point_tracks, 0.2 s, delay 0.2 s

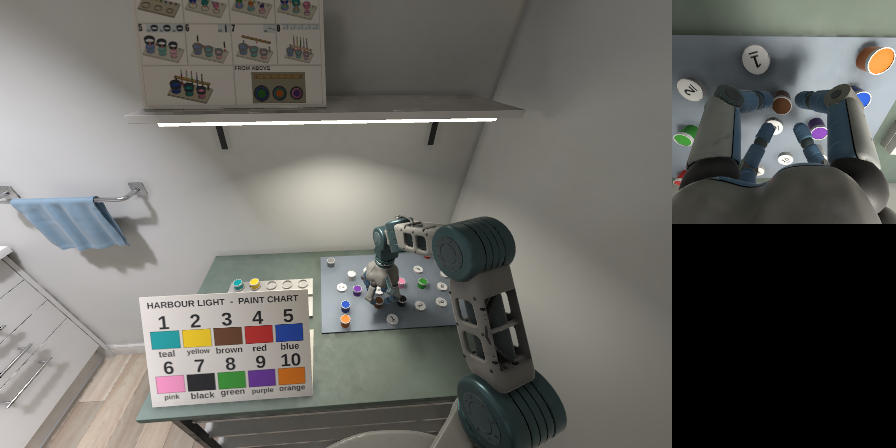R 150 247 840, 0 81 59, -76 -39 53, 47, tips 0 -33 157, 33 0 157, 0 33 158, -33 0 157. Base. Camera 1566, 0 -81 -59
0: (381.7, 269.7, 0.769)
1: (386.0, 298.7, 0.822)
2: (369.8, 288.4, 0.857)
3: (0.000, -0.033, 0.157)
4: (0.033, 0.000, 0.157)
5: (0.000, 0.033, 0.158)
6: (-0.033, 0.000, 0.157)
base: (0.000, 0.000, 0.000)

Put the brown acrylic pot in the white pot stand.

0: (383.0, 270.7, 0.771)
1: (387.4, 299.5, 0.824)
2: (371.1, 289.2, 0.860)
5: (0.000, 0.034, 0.158)
6: (-0.034, 0.000, 0.157)
